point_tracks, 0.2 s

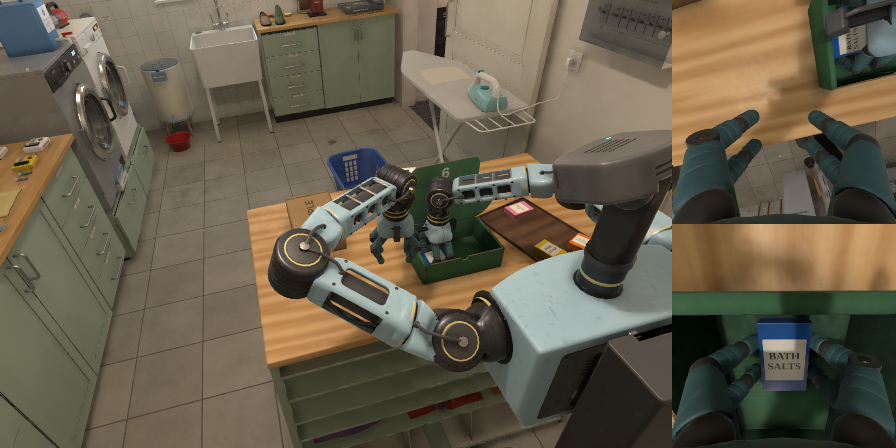R 286 94 1213, 8 78 62, -24 -58 78, 46, tips 19 -31 131, 19 32 131, -19 32 131, -19 -31 131. L 145 72 1034, 9 72 69, 100 -6 -7, 50, tips 19 33 131, 19 -34 131, -19 -34 131, -19 32 131. Base. Camera 1756, -8 -78 -62
0: (436.8, 223.0, 1.139)
1: (438.7, 263.1, 1.187)
2: (429.1, 248.3, 1.238)
3: (0.019, -0.031, 0.131)
4: (0.019, 0.032, 0.131)
5: (-0.019, 0.032, 0.131)
6: (-0.019, -0.031, 0.131)
10: (394.3, 216.8, 0.951)
11: (408.0, 251.4, 1.031)
12: (379.3, 252.9, 1.036)
13: (0.019, 0.033, 0.131)
14: (0.019, -0.034, 0.131)
15: (-0.019, -0.034, 0.131)
16: (-0.019, 0.032, 0.131)
base: (0.000, 0.000, 0.000)

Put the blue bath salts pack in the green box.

0: (437.0, 223.0, 1.140)
1: (438.9, 262.9, 1.188)
2: (429.4, 248.4, 1.239)
3: (0.018, -0.032, 0.131)
5: (-0.019, 0.033, 0.131)
6: (-0.019, -0.032, 0.131)
10: (394.3, 216.8, 0.951)
11: (408.1, 251.4, 1.032)
12: (379.2, 252.9, 1.036)
13: (0.019, 0.034, 0.131)
16: (-0.019, 0.033, 0.131)
